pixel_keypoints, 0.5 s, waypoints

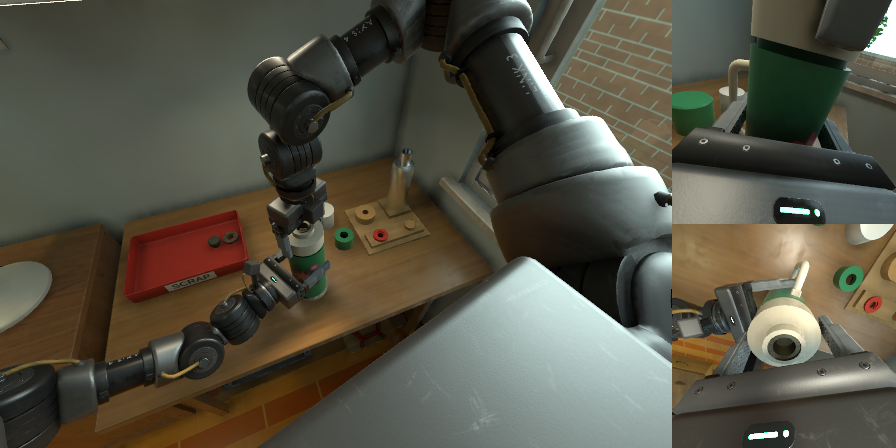R -67 23 563, 0 65 76, 58 -62 53, 92. L -58 72 637, 68 -56 47, 73 52 -44, 83. Base. Camera 660, 0 -65 -76

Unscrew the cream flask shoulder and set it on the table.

R461452501457529525476501479 L434597505488563508461529502 B500500500
